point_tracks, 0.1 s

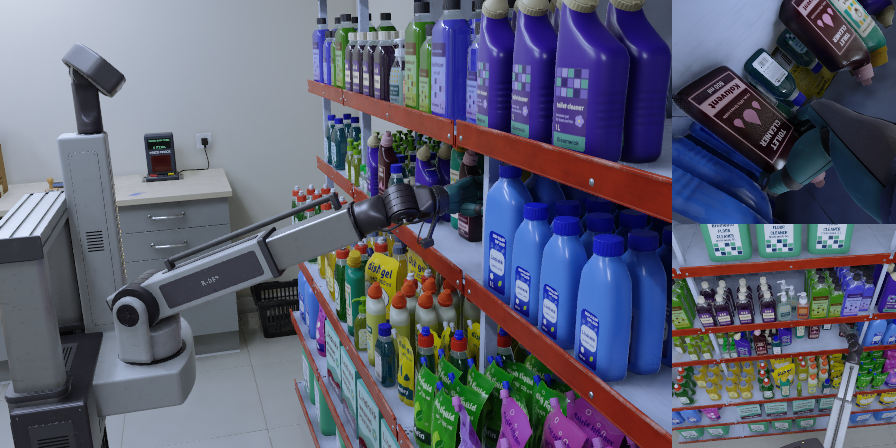R 365 -41 1441, 93 8 -37, 38 -26 89, 78, tips 20 5 123, 21 98 120, 4 97 123, -12 96 120, -28 94 102. Base. Camera 832, -4 -96 -27
0: (449.8, 200.1, 1.486)
1: (501.6, 209.4, 1.398)
2: (508.5, 198.6, 1.485)
3: (0.020, 0.005, 0.123)
4: (0.021, 0.098, 0.120)
5: (0.004, 0.097, 0.123)
6: (-0.012, 0.096, 0.120)
7: (-0.028, 0.094, 0.102)
base: (0.000, 0.000, 0.000)

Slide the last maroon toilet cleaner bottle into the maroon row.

0: (449.8, 199.6, 1.485)
1: (502.1, 207.9, 1.404)
2: (508.0, 198.7, 1.478)
3: (0.016, 0.037, 0.118)
4: (0.020, 0.086, 0.123)
5: (0.004, 0.083, 0.123)
6: (-0.012, 0.092, 0.120)
7: (-0.028, 0.094, 0.103)
